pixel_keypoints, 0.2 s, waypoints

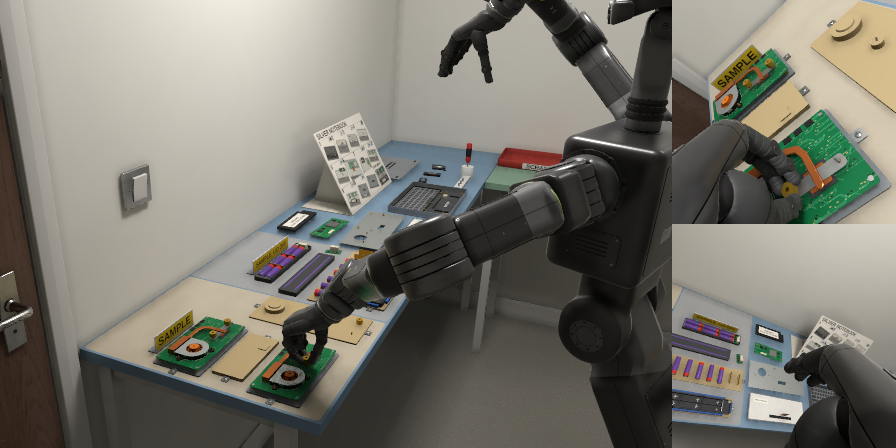R 281 -325 1305, -2 93 37, -70 -28 65, 96, tips 15 -12 123, 21 106 124, 4 106 125, -13 107 122, -28 104 102. L -58 265 1196, -2 93 36, 90 18 -41, 5, tips 16 -37 124, 24 -57 125, 5 -57 124, -10 -43 56, -22 -42 51. Base. Camera 725, 3 -93 -37

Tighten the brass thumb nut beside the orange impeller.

R633189500 L469617499473700499466694500t500491497i499505498m500504498r500500500l500500500 B500500500
